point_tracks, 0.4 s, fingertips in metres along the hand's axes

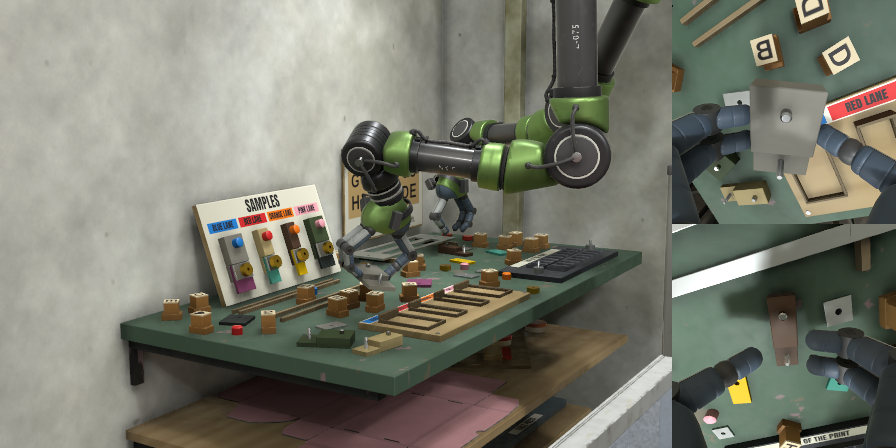R 280 22 2303, 4 98 17, 72 -14 68, 33, tips 0 -26 129, 12 25 130, -12 25 130. L 60 94 1687, -25 95 21, 89 14 43, 46, tips 0 32 129, 12 -31 131, -12 -31 131. Base. Camera 435, -1 -99 -16
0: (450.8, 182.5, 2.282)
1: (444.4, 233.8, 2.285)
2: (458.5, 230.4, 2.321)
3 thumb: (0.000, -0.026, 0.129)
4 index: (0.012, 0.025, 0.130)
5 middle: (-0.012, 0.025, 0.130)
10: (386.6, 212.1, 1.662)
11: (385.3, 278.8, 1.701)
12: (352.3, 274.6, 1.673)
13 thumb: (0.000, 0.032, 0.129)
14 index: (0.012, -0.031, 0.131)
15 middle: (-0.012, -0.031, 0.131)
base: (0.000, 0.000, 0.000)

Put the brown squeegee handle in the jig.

0: (450.7, 182.6, 2.282)
1: (444.3, 233.8, 2.285)
2: (458.5, 230.5, 2.321)
4 index: (0.012, 0.024, 0.130)
5 middle: (-0.012, 0.024, 0.130)
10: (407.7, 229.9, 1.617)
11: (414.4, 297.2, 1.653)
12: (398.7, 302.3, 1.612)
13 thumb: (0.000, 0.025, 0.127)
14 index: (0.012, -0.026, 0.129)
15 middle: (-0.012, -0.026, 0.129)
